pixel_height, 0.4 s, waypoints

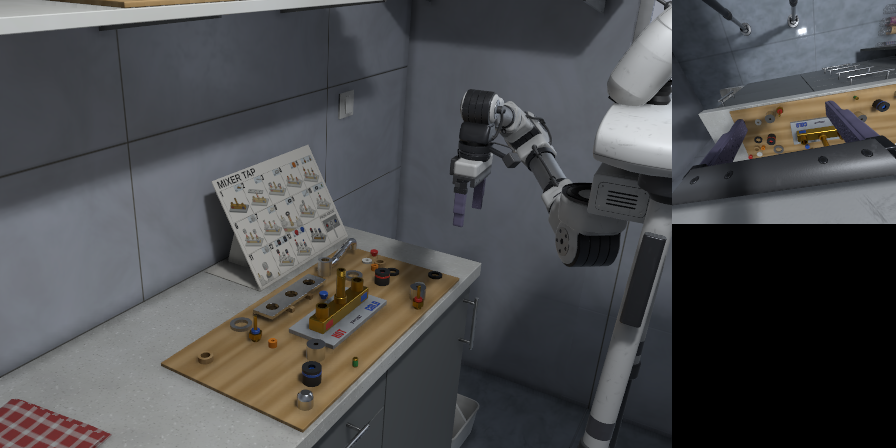R 294 502 1282, 0 100 0, -49 0 -87, 110. Base. Camera 801, 1 39 92, 100 -3 0

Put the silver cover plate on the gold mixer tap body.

R467211299500500500500 B524555491
